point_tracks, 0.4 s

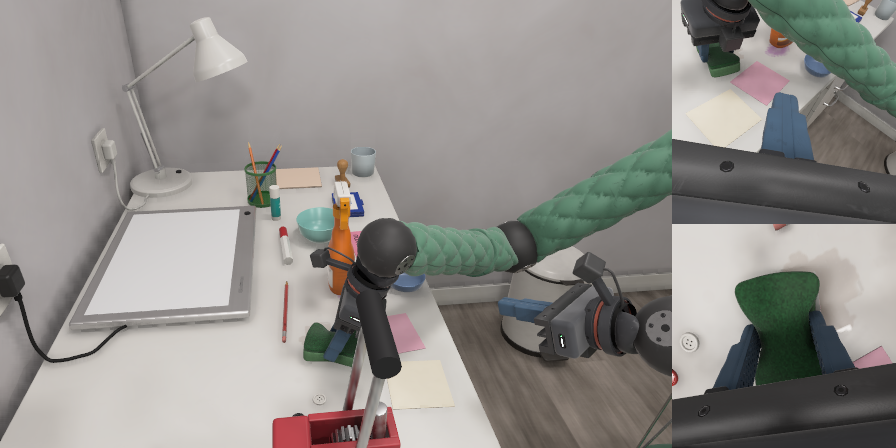R -3 200 836, -38 79 48, 15 -46 87, 46. L 245 117 699, -60 -2 80, 76 -33 56, 0. Camera 616, 0 -86 -50
0: (361.8, 289.5, 0.778)
1: (330.2, 354.6, 0.807)
2: (336.0, 328.6, 0.864)
10: (595.0, 321.1, 0.603)
11: (512.2, 303.0, 0.705)
12: (504.3, 309.0, 0.694)

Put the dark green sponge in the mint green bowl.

0: (370.1, 306.2, 0.748)
1: (337.5, 372.9, 0.777)
2: (342.7, 345.7, 0.833)
10: (595.0, 321.4, 0.603)
11: (512.2, 303.2, 0.705)
12: (504.2, 309.2, 0.693)
